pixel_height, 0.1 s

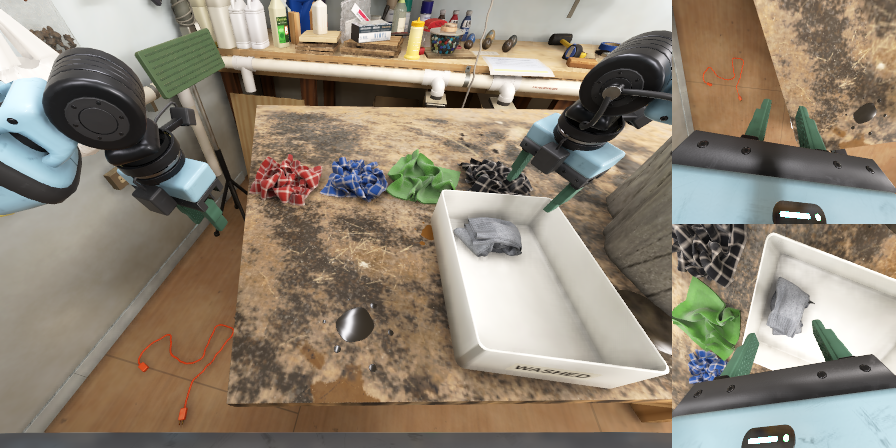R 367 301 369, 11 97 20, 43 13 -89, 76. L -212 301 292, 7 98 19, 94 0 -34, 36. Base. Head 0 47. Camera 483, 0 73 68, 100 0 0

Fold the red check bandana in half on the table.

R533185191501486495500 L207218182 B500500500 E500501
